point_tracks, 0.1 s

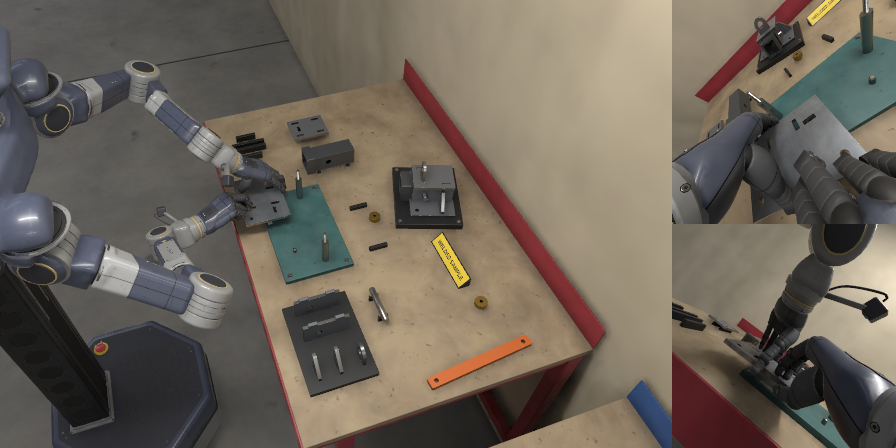R -244 -37 1527, 58 8 81, 52 -80 -29, 11, tips 14 32 125, 24 57 124, 6 59 124, -10 42 56, -22 42 51. L -205 -72 1573, -1 65 76, -95 24 -22, 96, tips 15 19 120, 21 -114 120, 4 -110 124, -13 -112 120, -28 -103 103. Base. Camera 1197, 0 -65 -76
0: (208.0, 204.2, 1.430)
1: (239.8, 213.8, 1.532)
2: (245.3, 204.2, 1.523)
3: (0.014, 0.032, 0.125)
4: (0.024, 0.057, 0.124)
5: (0.006, 0.059, 0.124)
6: (-0.010, 0.042, 0.056)
7: (-0.022, 0.042, 0.051)
10: (255.3, 164.0, 1.482)
11: (238.3, 201.2, 1.560)
12: (280.0, 191.5, 1.586)
13: (0.015, 0.019, 0.120)
14: (0.021, -0.114, 0.120)
15: (0.004, -0.110, 0.124)
16: (-0.013, -0.112, 0.120)
17: (-0.028, -0.103, 0.103)
base: (0.000, 0.000, 0.000)

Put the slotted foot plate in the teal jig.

0: (210.9, 214.9, 1.405)
1: (243.9, 222.4, 1.505)
2: (247.7, 216.0, 1.499)
3: (0.016, 0.047, 0.120)
4: (0.023, 0.055, 0.123)
5: (0.006, 0.055, 0.122)
6: (-0.011, 0.042, 0.056)
7: (-0.021, 0.041, 0.051)
10: (258.7, 174.1, 1.456)
11: (241.9, 211.3, 1.536)
12: (284.1, 200.8, 1.560)
13: (0.012, 0.000, 0.123)
14: (0.021, -0.093, 0.126)
15: (0.005, -0.099, 0.125)
16: (-0.012, -0.101, 0.123)
17: (-0.028, -0.102, 0.104)
